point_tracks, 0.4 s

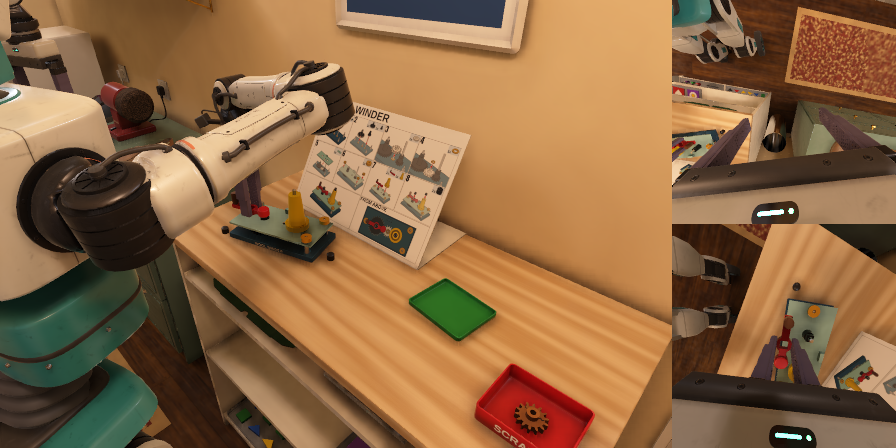R -191 -38 1002, 3 84 54, 47 -49 73, 26. L -619 -230 982, 3 84 54, -89 -22 40, 128. Base. Camera 1454, -3 -84 -54
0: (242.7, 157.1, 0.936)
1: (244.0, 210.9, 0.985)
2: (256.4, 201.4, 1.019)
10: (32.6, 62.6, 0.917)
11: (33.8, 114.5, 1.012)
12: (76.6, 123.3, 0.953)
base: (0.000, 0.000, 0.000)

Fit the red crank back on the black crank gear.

0: (253.5, 145.1, 0.973)
1: (257.7, 194.9, 1.031)
2: (262.8, 191.1, 1.046)
10: (32.6, 62.5, 0.917)
11: (33.8, 114.5, 1.012)
12: (76.6, 123.3, 0.953)
